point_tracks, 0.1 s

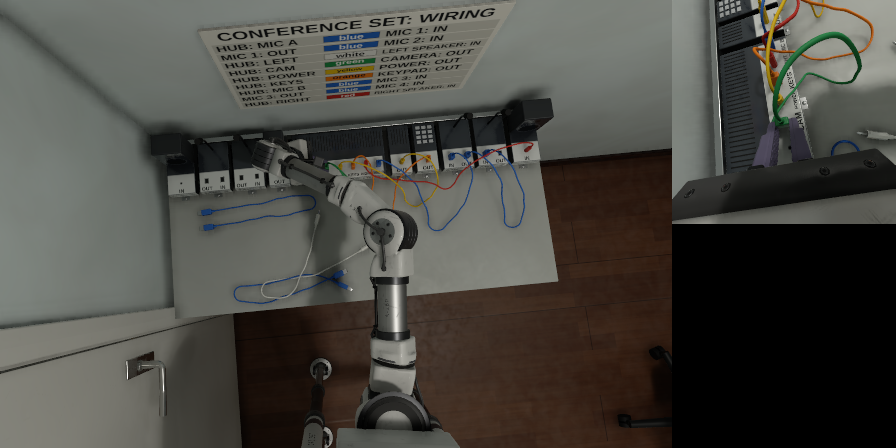R -36 -156 1282, 57 1 82, 10 99 -9, 16. Base. Camera 1319, 0 -13 -99
0: (294.2, 160.8, 1.183)
1: (321.4, 159.8, 1.283)
2: (322.7, 172.6, 1.280)
base: (0.000, 0.000, 0.000)

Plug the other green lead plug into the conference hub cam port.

0: (294.4, 160.6, 1.188)
1: (322.0, 162.7, 1.288)
2: (322.8, 169.8, 1.286)
